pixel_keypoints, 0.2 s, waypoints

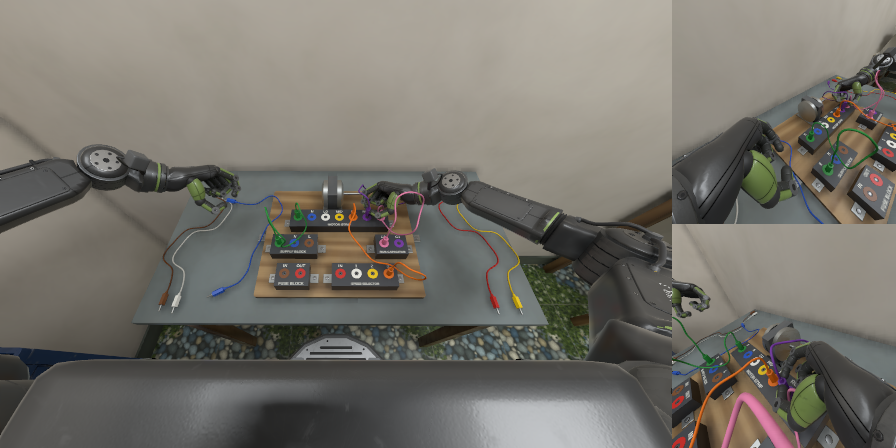R 87 -33 640, -68 67 29, -49 -72 49, 1, tips 18 35 106, 22 57 108, 7 46 62, -10 44 55, -22 42 50. L -250 -50 549, 53 66 53, -42 75 -50, 12, tips 17 -28 107, 17 -66 108, 6 -44 74, -10 -40 66, -22 -39 60. Base. Head 0 56. Camera 584, 0 -56 -83

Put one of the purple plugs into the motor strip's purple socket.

R562437506531485507528480501t501519488i500483489m500500500r500500499l501499500 L353409502391477496401460503t500500500i500500500m500500500r500500499l501500499 E500499
